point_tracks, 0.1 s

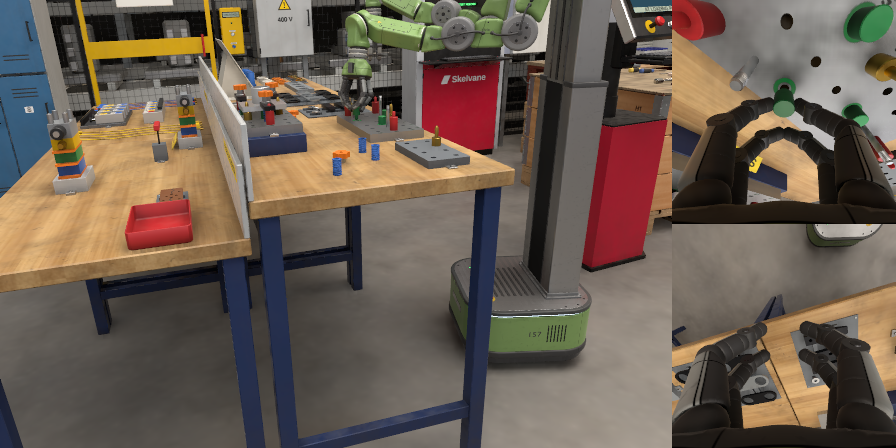R 153 -672 2104, 4 93 37, 0 37 -93, 36, tips 18 -26 146, 18 26 147, -18 26 147, -18 -26 147. L 59 -377 1695, -6 98 19, 87 15 -47, 18, tips 18 17 147, 18 -17 146, -18 -6 142, -18 6 142. Base. Camera 1225, -4 -93 -37
0: (372.7, 23.5, 2.060)
1: (372.6, 55.0, 2.130)
2: (373.6, 55.9, 2.078)
3: (0.018, -0.026, 0.146)
4: (0.018, 0.026, 0.147)
5: (-0.018, 0.026, 0.147)
6: (-0.018, -0.026, 0.147)
10: (356.0, 67.9, 1.672)
11: (358.5, 106.6, 1.686)
12: (348.1, 106.1, 1.704)
13: (0.018, 0.017, 0.147)
14: (0.018, -0.017, 0.146)
15: (-0.018, -0.006, 0.142)
16: (-0.018, 0.006, 0.142)
base: (0.000, 0.000, 0.000)

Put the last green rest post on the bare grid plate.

0: (372.6, 23.5, 2.060)
1: (372.6, 55.0, 2.130)
2: (373.6, 55.9, 2.078)
3: (0.018, -0.026, 0.147)
10: (356.3, 68.7, 1.674)
11: (356.8, 107.3, 1.692)
12: (350.4, 107.0, 1.702)
13: (0.018, 0.001, 0.140)
14: (0.018, 0.006, 0.136)
15: (-0.018, 0.005, 0.137)
16: (-0.018, -0.005, 0.137)
